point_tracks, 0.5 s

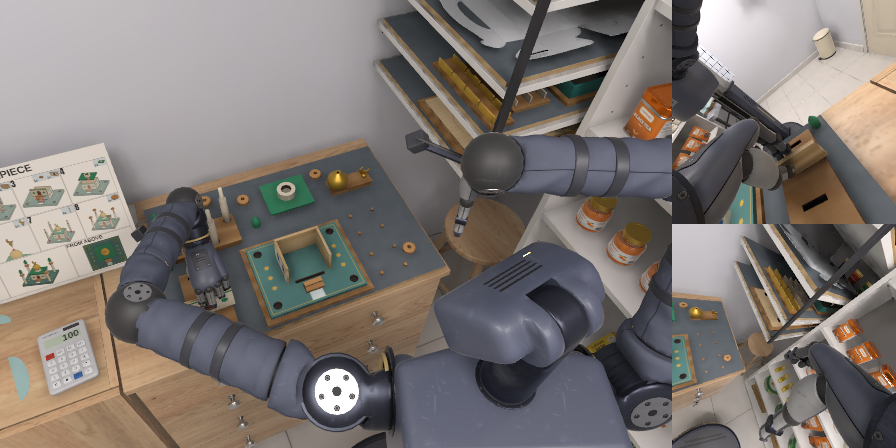R 219 -32 833, -2 61 79, 47 -69 55, 96, tips 15 -12 123, 21 106 124, 4 106 125, -13 107 122, -28 104 102. L -283 166 1130, 1 67 74, -39 -68 62, 3, tips 15 -35 125, 24 -54 126, 6 -54 125, -10 -40 66, -21 -39 59. Base. Camera 1077, 2 -61 -79
0: (489.1, 149.6, 0.738)
1: (457.8, 228.0, 0.801)
2: (481.2, 179.9, 0.864)
3: (0.015, -0.012, 0.123)
4: (0.021, 0.106, 0.124)
5: (0.004, 0.106, 0.125)
6: (-0.013, 0.107, 0.122)
7: (-0.028, 0.104, 0.102)
10: (195.1, 265.1, 1.041)
11: (205.2, 294.4, 1.137)
12: (207.7, 302.5, 1.122)
13: (0.015, -0.035, 0.125)
14: (0.024, -0.054, 0.126)
15: (0.006, -0.054, 0.125)
16: (-0.010, -0.040, 0.066)
17: (-0.021, -0.039, 0.059)
base: (0.000, 0.000, 0.000)

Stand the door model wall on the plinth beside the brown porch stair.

0: (489.0, 149.6, 0.738)
1: (457.7, 227.9, 0.801)
2: (481.1, 179.9, 0.864)
10: (194.5, 262.6, 1.033)
11: (204.9, 292.9, 1.128)
12: (207.1, 299.9, 1.115)
13: (0.016, -0.047, 0.121)
14: (0.023, -0.050, 0.123)
15: (0.006, -0.048, 0.122)
16: (-0.010, -0.040, 0.060)
17: (-0.020, -0.040, 0.055)
